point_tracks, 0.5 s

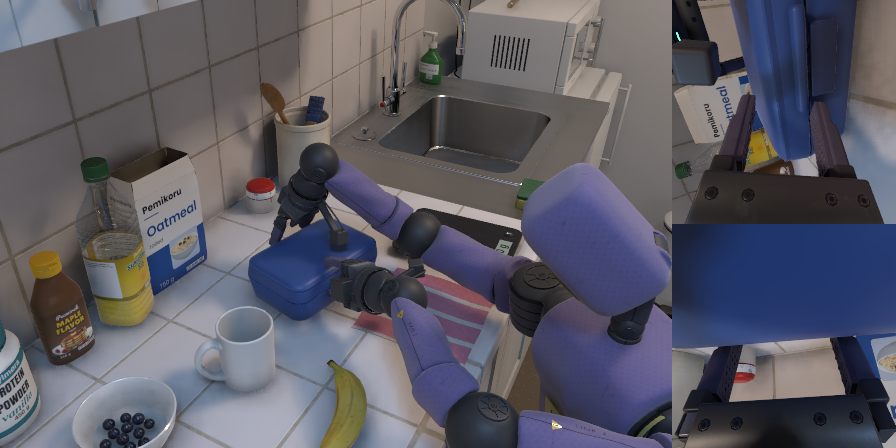R -83 15 1090, -32 64 70, -64 40 -65, 68. L -4 86 970, -55 -9 83, 7 99 15, 43. Camera 647, 0 -85 -52
0: (308.0, 186.1, 1.006)
1: (305.5, 221.6, 1.118)
2: (272.0, 241.3, 1.061)
10: (377.5, 290.2, 0.870)
11: (333.5, 295.2, 0.975)
12: (331.0, 257.5, 0.965)

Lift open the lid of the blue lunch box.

0: (312.7, 188.1, 0.998)
1: (309.0, 223.2, 1.111)
2: (276.1, 243.8, 1.053)
10: (373.6, 290.3, 0.874)
11: (331.6, 294.4, 0.980)
12: (325.9, 258.1, 0.967)
